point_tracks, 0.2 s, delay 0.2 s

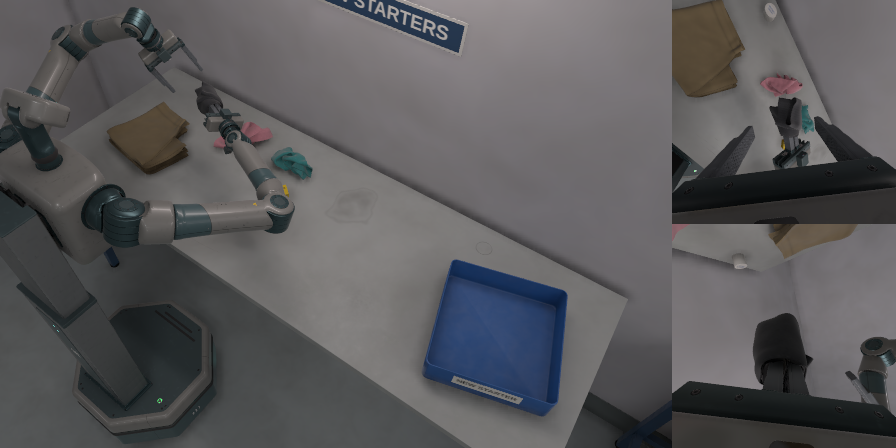R -467 -454 1939, -53 -69 49, -77 14 -62, 4. L -518 -502 1834, 34 41 85, 79 -61 -2, 110. Base. Camera 1565, 2 -63 -78
0: (220.3, 117.7, 1.879)
1: (209.6, 98.0, 1.946)
2: (203.4, 98.0, 1.931)
10: (163.0, 53.0, 1.733)
11: (199.1, 65.1, 1.833)
12: (169.5, 88.4, 1.836)
base: (0.000, 0.000, 0.000)

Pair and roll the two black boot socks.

0: (220.5, 117.7, 1.880)
1: (209.3, 97.8, 1.945)
2: (204.1, 99.3, 1.937)
10: (175.4, 49.3, 1.749)
11: (208.1, 65.9, 1.858)
12: (174.2, 86.1, 1.842)
